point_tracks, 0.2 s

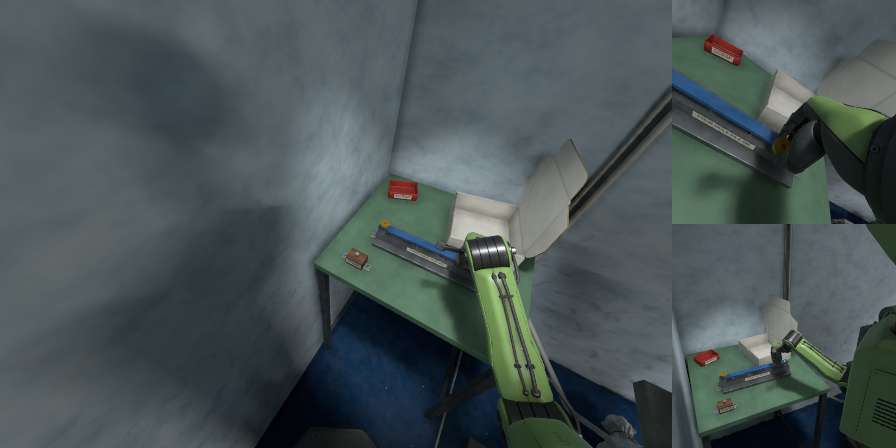R 356 102 698, 8 62 78, 55 -68 48, 22, tips 14 28 124, 21 67 126, 4 65 125, -12 59 122. Base. Head 1 45. Camera 676, 0 -70 -71
0: (477.6, 234.6, 0.604)
1: (459.5, 265.1, 0.688)
2: (464.1, 253.7, 0.708)
3: (0.014, 0.028, 0.124)
4: (0.021, 0.067, 0.126)
5: (0.004, 0.065, 0.125)
6: (-0.012, 0.059, 0.122)
base: (0.000, 0.000, 0.000)
head: (0.016, 0.790)

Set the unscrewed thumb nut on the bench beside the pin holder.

0: (461.6, 236.5, 0.601)
1: (445.6, 262.8, 0.693)
2: (447.6, 254.7, 0.706)
3: (0.017, 0.053, 0.116)
4: (0.020, 0.049, 0.121)
5: (0.004, 0.058, 0.122)
6: (-0.013, 0.059, 0.122)
